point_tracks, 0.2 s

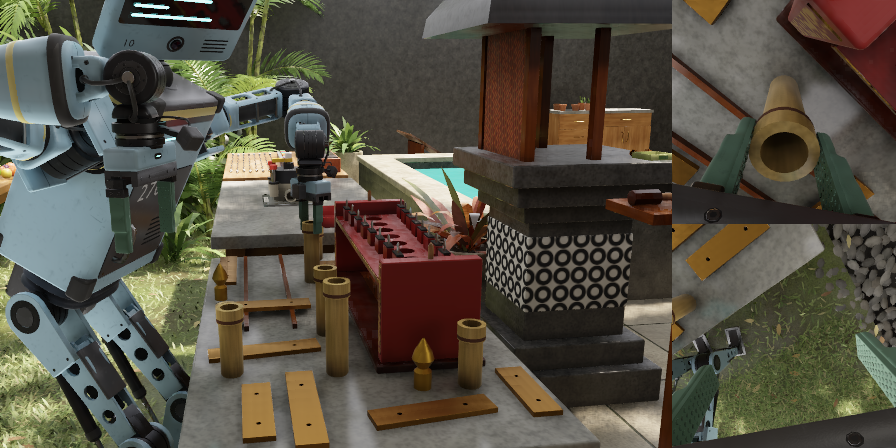R -259 13 896, 1 98 22, -22 21 -95, 110. L -63 8 1641, 1 98 21, 61 16 -78, 46. Base. Camera 506, -1 -98 -22
0: (139.8, 144.6, 0.870)
1: (168.0, 222.2, 0.958)
2: (121.0, 243.6, 0.834)
10: (309.2, 178.9, 1.616)
11: (317.7, 228.4, 1.616)
12: (302.6, 224.1, 1.667)
base: (0.000, 0.000, 0.000)

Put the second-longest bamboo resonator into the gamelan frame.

0: (139.6, 144.6, 0.870)
1: (167.9, 222.2, 0.958)
2: (120.9, 243.6, 0.834)
10: (309.0, 169.6, 1.611)
11: (316.4, 218.9, 1.615)
12: (303.5, 215.5, 1.658)
